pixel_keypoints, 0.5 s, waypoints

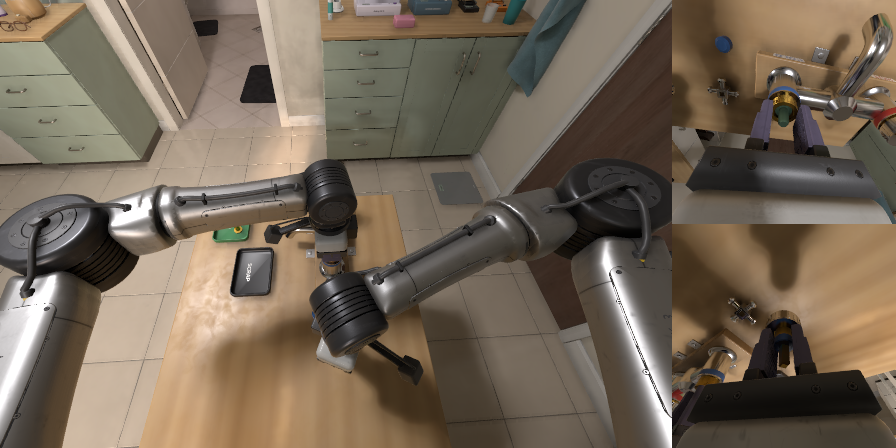R 13 201 451, 0 56 83, -35 78 -52, 21. L -10 49 536, 0 56 83, -7 -83 56, 28. Base. Camera 589, 0 -56 -83

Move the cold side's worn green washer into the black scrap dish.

R509648499509663487505682511 L493483499493527485495541514 B500500500
